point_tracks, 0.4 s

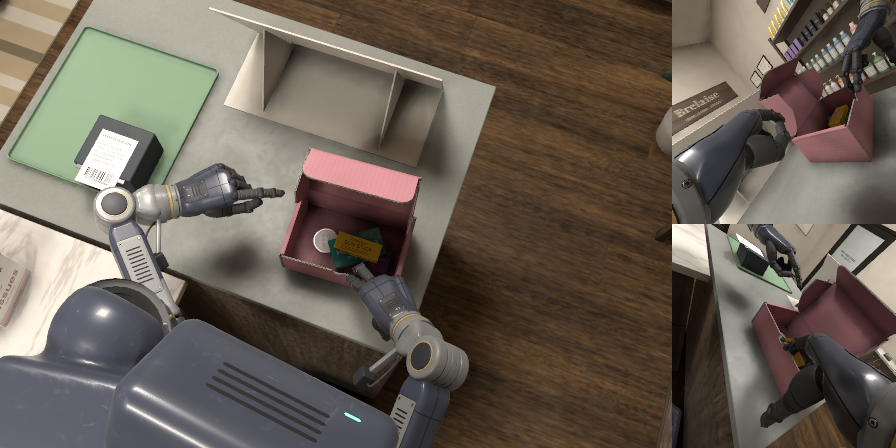R 60 143 1153, -9 18 98, -47 -88 12, 96, tips 15 -12 123, 24 105 124, 6 106 125, -10 40 66, -22 39 60. L -151 -38 1183, 58 8 81, -75 43 50, 0, tips 32 -78 94, 28 -110 121, 5 -40 64, -10 -38 59, -22 -38 55. Base. Camera 2096, 0 -34 -94
0: (380.1, 300.3, 1.036)
1: (385.0, 334.4, 1.146)
2: (353.7, 275.4, 1.160)
3: (0.015, -0.012, 0.123)
4: (0.024, 0.105, 0.124)
5: (0.006, 0.106, 0.125)
6: (-0.010, 0.040, 0.066)
7: (-0.022, 0.039, 0.060)
10: (201.3, 193.7, 1.086)
11: (247.3, 204.1, 1.188)
12: (255.0, 199.1, 1.178)
13: (0.032, -0.078, 0.094)
14: (0.028, -0.110, 0.121)
15: (0.005, -0.040, 0.064)
16: (-0.010, -0.038, 0.059)
17: (-0.022, -0.038, 0.055)
base: (0.000, 0.000, 0.000)

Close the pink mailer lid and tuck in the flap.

0: (378.6, 297.0, 1.029)
1: (385.5, 334.5, 1.136)
2: (353.7, 276.0, 1.155)
4: (0.022, 0.092, 0.128)
5: (0.007, 0.103, 0.125)
7: (-0.021, 0.039, 0.060)
10: (204.1, 172.7, 1.081)
11: (248.2, 186.6, 1.184)
12: (256.3, 181.6, 1.175)
16: (-0.010, -0.037, 0.059)
17: (-0.022, -0.037, 0.055)
